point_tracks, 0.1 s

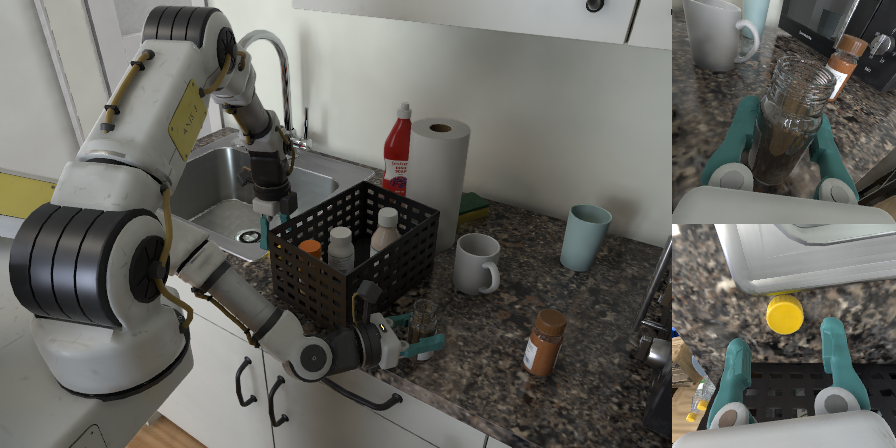R -118 19 979, 1 84 54, 45 -49 75, 62. L 139 164 763, 93 -13 34, 36 50 -79, 40. Camera 600, -1 -84 -54
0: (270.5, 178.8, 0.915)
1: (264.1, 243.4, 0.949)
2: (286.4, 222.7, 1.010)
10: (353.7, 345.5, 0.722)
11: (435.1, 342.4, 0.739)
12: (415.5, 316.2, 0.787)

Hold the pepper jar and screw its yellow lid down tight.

0: (271.1, 187.4, 0.927)
1: (263.5, 250.5, 0.962)
2: (287.9, 230.4, 1.021)
10: (353.6, 345.5, 0.722)
11: (428.4, 333.4, 0.755)
12: (421.6, 324.3, 0.771)
